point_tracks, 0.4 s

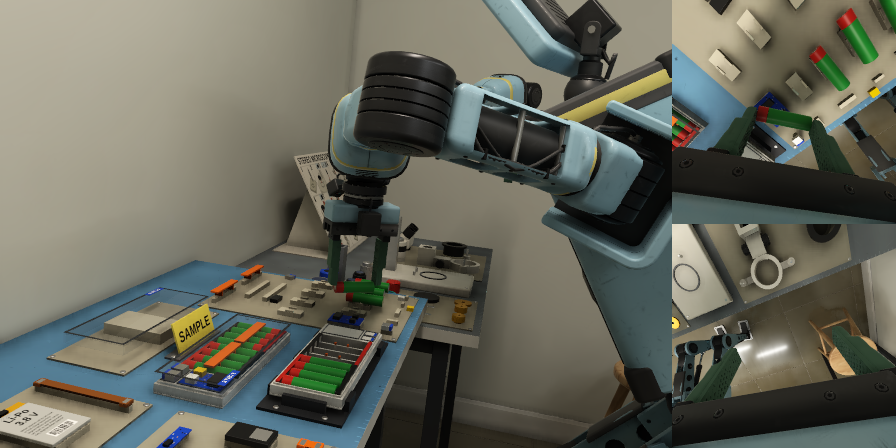R 461 -125 1650, -9 98 18, 40 -13 91, 110. L 31 85 1014, -10 98 18, 95 3 32, 64. Base. Camera 341, 9 -98 -18
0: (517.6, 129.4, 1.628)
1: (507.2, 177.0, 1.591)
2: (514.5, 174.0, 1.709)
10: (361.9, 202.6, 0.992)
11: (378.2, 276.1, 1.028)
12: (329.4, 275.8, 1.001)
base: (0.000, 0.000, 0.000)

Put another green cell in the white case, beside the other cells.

0: (517.6, 129.4, 1.628)
1: (507.2, 177.1, 1.591)
2: (514.4, 174.0, 1.709)
10: (357.3, 204.6, 0.929)
11: (361.4, 277.8, 0.985)
12: (336.7, 288.2, 0.917)
